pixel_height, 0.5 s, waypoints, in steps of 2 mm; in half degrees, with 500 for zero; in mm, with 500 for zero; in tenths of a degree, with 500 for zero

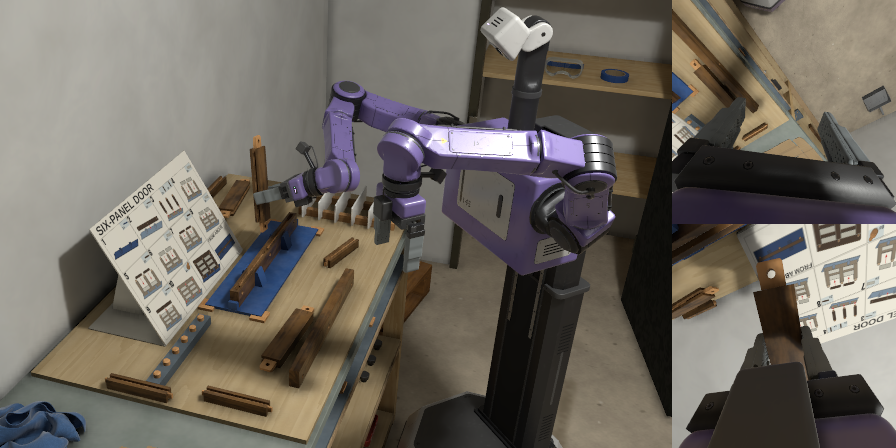R -151 873 1677, -89 39 23, -33 -19 -92, 44. L 132 732 1200, 0 100 0, 45 0 -89, 94. Base. Camera 1924, 1 49 87, 100 -3 0

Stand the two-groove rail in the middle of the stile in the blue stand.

R267213508527497509490 L395249596500500500500 B500500500
